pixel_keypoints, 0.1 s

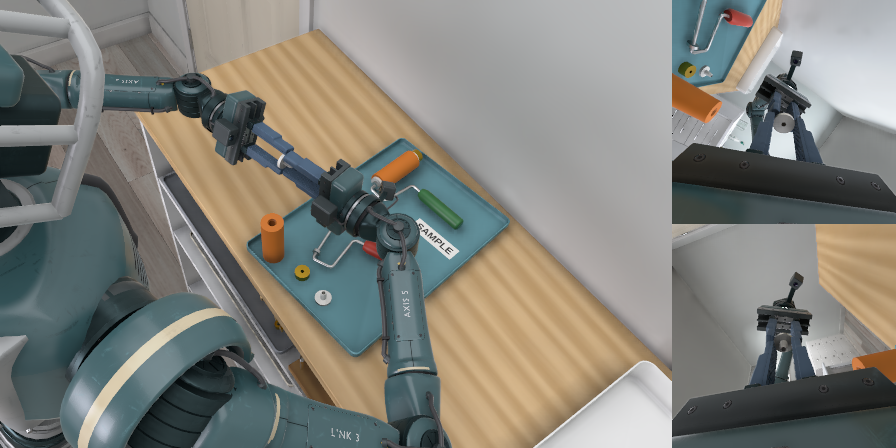R -69 -91 953, -76 -55 34, -9 61 79, 22. L -87 -106 963, 75 56 -35, 30 -77 -57, 27. Base. Camera 908, 6 -59 -81

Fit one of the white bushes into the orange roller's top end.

R515474499 L393345500447384503440414498 B500500500
